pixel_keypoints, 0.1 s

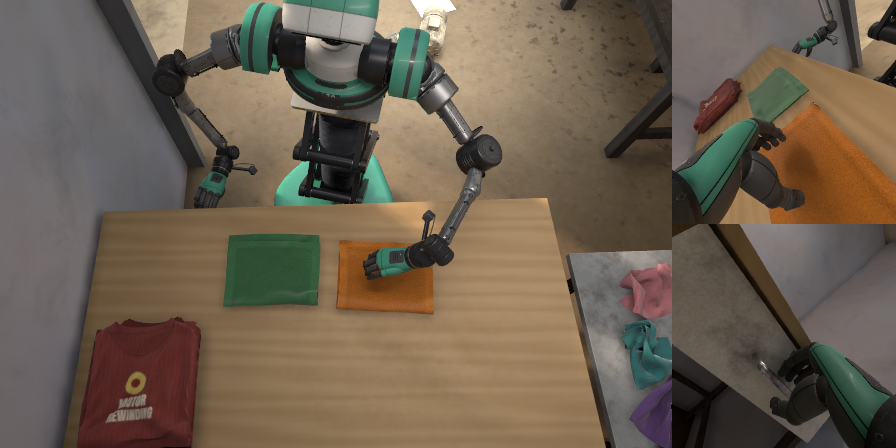R -423 -34 1616, -33 91 26, 1 28 -96, 32, tips 15 23 124, 21 70 125, 4 70 125, -13 71 122, -28 73 109. L 142 119 1349, -1 40 92, 100 8 -3, 77, tips 15 -1 124, 21 -93 125, 4 -93 125, -13 -94 122, -28 -95 107. Base. Camera 2176, 0 -40 -92

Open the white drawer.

R383434500376480497372485503t500504500i500495500m500496500r500494500l501495500 L554539500568564500531559500t500500500i500500500m500500500r500500500l500500500 B500500500
